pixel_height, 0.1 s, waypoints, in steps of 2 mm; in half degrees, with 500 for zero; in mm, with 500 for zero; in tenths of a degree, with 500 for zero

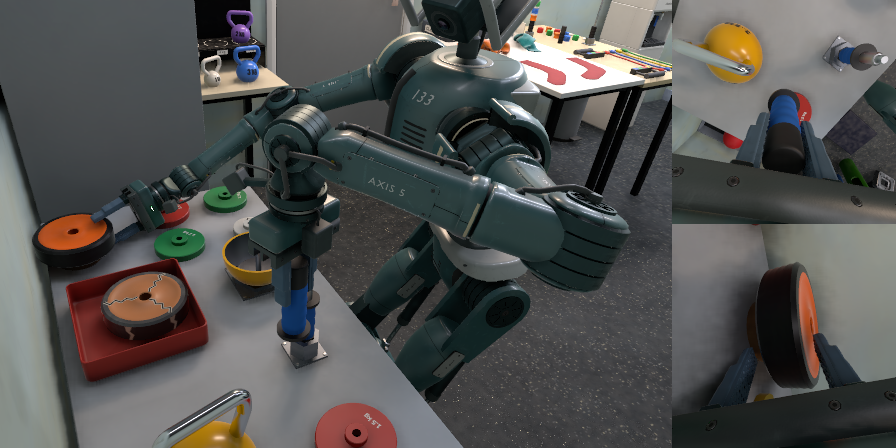R -470 678 962, -72 27 -64, -21 -96 -17, 62. L -26 444 520, 0 100 0, 65 0 76, 32. Base. Camera 1507, 3 55 83, 100 -6 0

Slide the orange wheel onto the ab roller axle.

R098231413501499500500 L294287531500500500468 B499500500
